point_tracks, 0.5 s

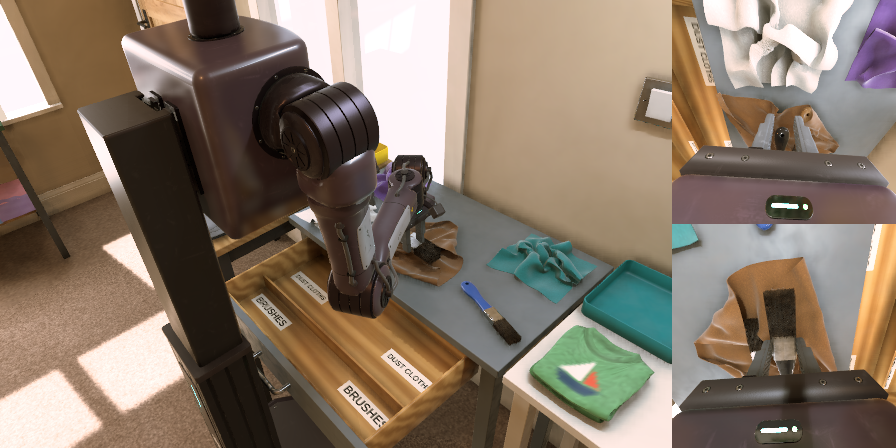R 190 45 1191, 14 78 61, -78 47 -42, 35. L 78 -51 1283, 29 82 50, 77 -51 38, 28. Base. Camera 1613, -10 -80 -59
0: (410.5, 201.9, 1.118)
1: (420.4, 236.1, 1.203)
2: (404.5, 246.9, 1.179)
10: (352.6, 163.5, 1.222)
11: (371.6, 199.1, 1.292)
12: (358.0, 208.0, 1.273)
base: (0.000, 0.000, 0.000)

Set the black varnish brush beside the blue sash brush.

0: (415.4, 205.1, 1.092)
1: (425.2, 239.5, 1.177)
2: (409.9, 250.3, 1.156)
10: (352.6, 163.5, 1.223)
11: (371.5, 199.0, 1.293)
12: (357.9, 207.9, 1.274)
